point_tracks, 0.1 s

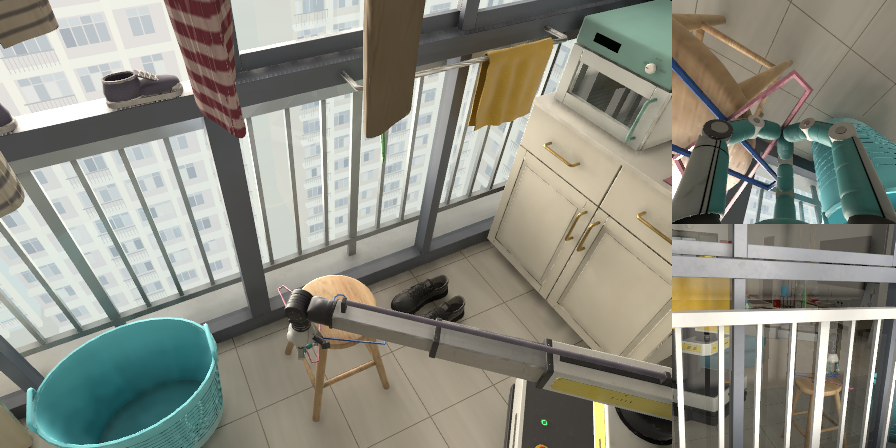R -101 401 1453, 1 70 72, -91 30 -29, 3, tips 0 -12 132, 6 5 133, -6 5 133. Camera 1768, 0 -70 -72
0: (301.1, 328.3, 1.367)
1: (306.7, 346.9, 1.456)
2: (300.1, 349.6, 1.449)
3: (0.000, -0.012, 0.132)
4: (0.006, 0.005, 0.133)
5: (-0.006, 0.005, 0.133)

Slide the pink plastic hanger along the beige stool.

0: (305.0, 326.6, 1.371)
1: (310.0, 345.4, 1.460)
2: (304.3, 347.8, 1.454)
3: (0.000, -0.001, 0.125)
4: (-0.007, -0.004, 0.121)
5: (0.006, -0.004, 0.122)
